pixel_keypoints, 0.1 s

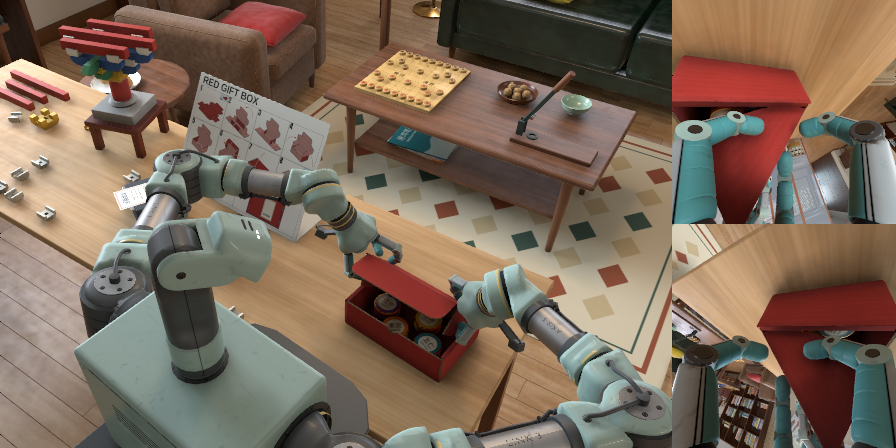R 259 172 1237, -8 27 96, -99 6 -10, 42, tips 0 -27 133, 27 16 134, -25 13 133. L 99 83 1338, 54 61 58, -7 -65 76, 42, tips 0 27 133, 27 -17 134, -26 -13 133. Base. Camera 1806, 0 -74 -67

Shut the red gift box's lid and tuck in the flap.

R646621502641631502615635503t500505497i494496497m508497496 L515512501544549499546575505t500495497i494504497m508503496
